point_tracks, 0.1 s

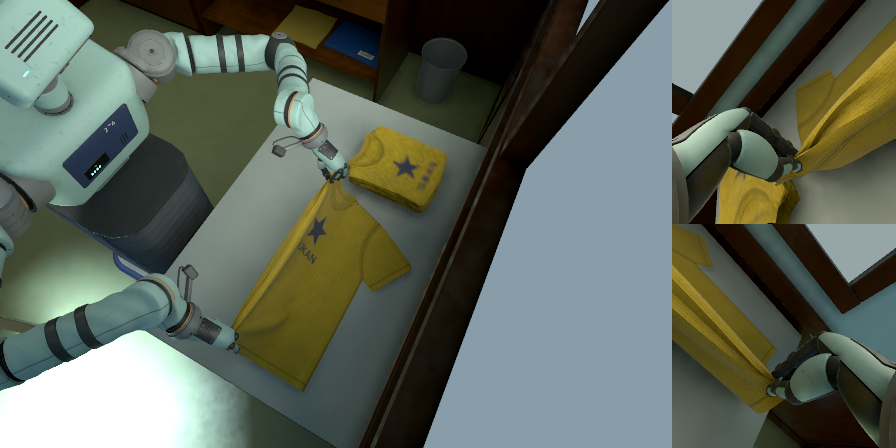R -213 232 752, -1 43 90, 88 43 -19, 1, tips 13 28 105, 18 42 105, 3 42 105. L -9 -111 913, -1 42 91, -88 -43 19, 0, tips 13 -28 105, 18 -41 105, 4 -41 106. Base. Camera 912, 1 -42 -91
0: (212.1, 327.9, 0.643)
1: (225.1, 335.6, 0.754)
2: (233.6, 340.6, 0.750)
3: (0.013, 0.028, 0.105)
4: (0.018, 0.042, 0.105)
5: (0.003, 0.042, 0.105)
10: (331.2, 147.9, 0.804)
11: (327.6, 175.9, 0.915)
12: (334.8, 179.3, 0.911)
13: (0.013, -0.028, 0.105)
14: (0.018, -0.041, 0.105)
15: (0.004, -0.041, 0.106)
base: (0.000, 0.000, 0.000)

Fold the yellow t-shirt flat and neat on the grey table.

0: (209.4, 326.3, 0.660)
1: (222.6, 334.0, 0.771)
2: (230.6, 338.8, 0.767)
3: (0.019, 0.074, 0.075)
4: (0.013, 0.012, 0.085)
5: (0.005, 0.027, 0.096)
10: (326.6, 150.4, 0.822)
11: (323.6, 177.6, 0.933)
12: (330.6, 180.9, 0.929)
13: (0.020, -0.073, 0.077)
14: (0.014, -0.012, 0.086)
15: (0.005, -0.025, 0.095)
